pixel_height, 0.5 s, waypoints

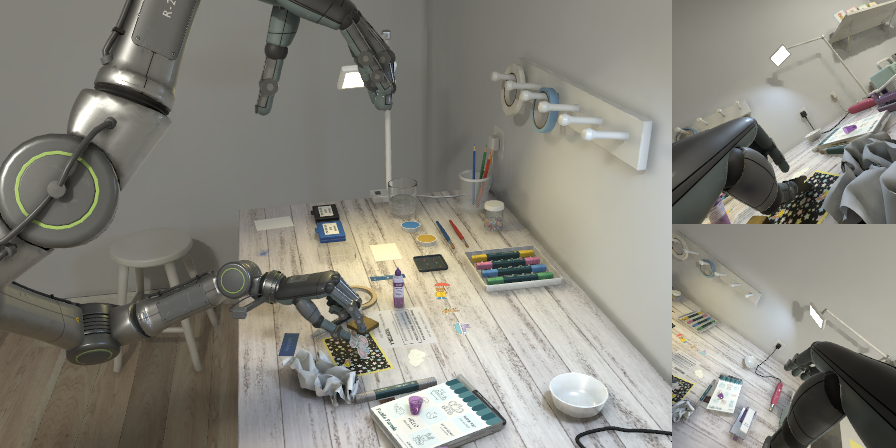R -26 200 818, 0 100 0, 99 0 12, 114, tips 18 -13 147, 25 124 148, 5 125 149, -15 125 145, -33 123 122. L -2 721 1131, 66 71 -24, -69 70 15, 6, tips 18 -39 148, 18 -73 149, 8 -52 88, -12 -48 78, -25 -47 71. Camera 771, -2 41 91, 100 5 0

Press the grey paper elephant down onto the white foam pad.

R321097571500500500500 L353313085500500500499t500501499i500500500m500500500r500500500l500500500
